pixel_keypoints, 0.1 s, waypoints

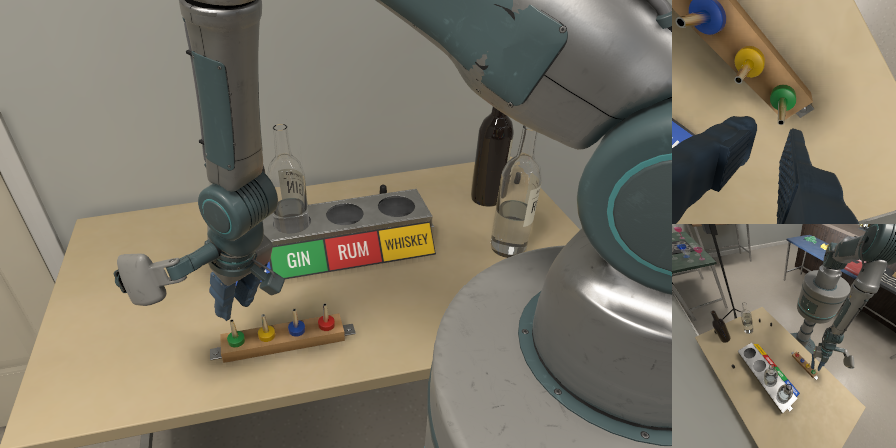R -177 134 851, -22 65 73, -70 42 -58, 23. Base. Camera 717, -5 -80 -60

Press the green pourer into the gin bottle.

R397583526402636523380656524 B500500500
